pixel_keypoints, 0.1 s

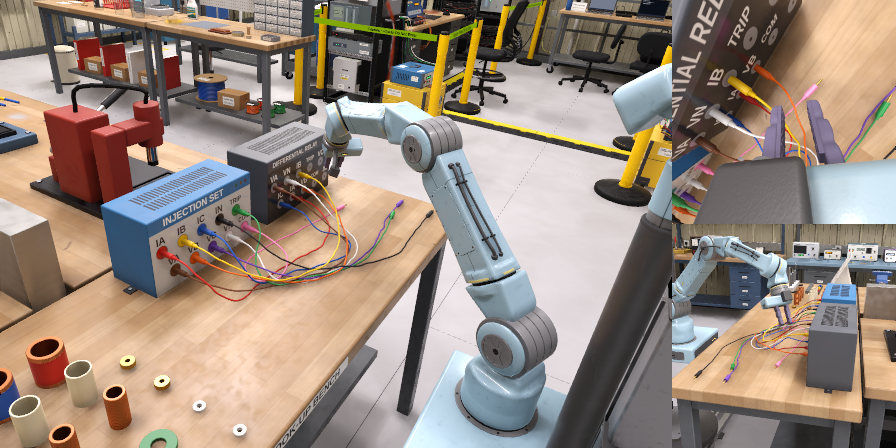R -19 -171 1417, -19 50 84, 96 -8 26, 24. Camera 1596, 6 -87 -50

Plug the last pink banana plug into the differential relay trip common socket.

R499370504488410508504411502
